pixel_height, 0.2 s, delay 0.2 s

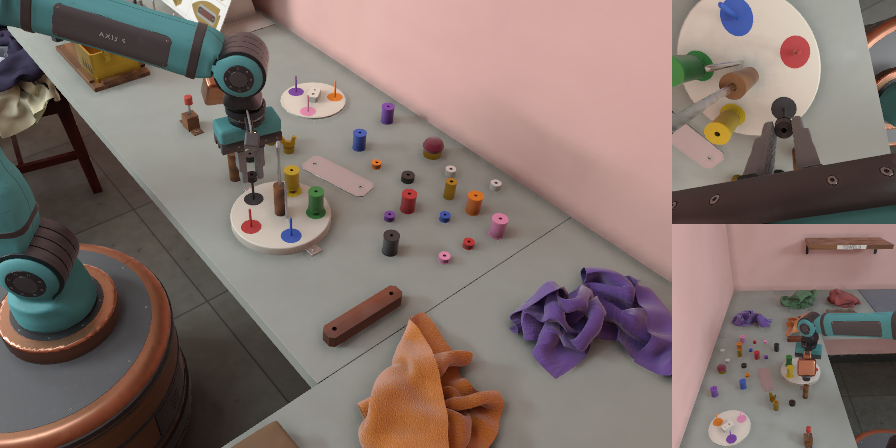R -138 735 909, 0 100 0, -90 0 -43, 20. Base. Camera 817, 2 69 73, 100 -3 0

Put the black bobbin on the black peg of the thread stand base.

R251181060500500500480 B500500500
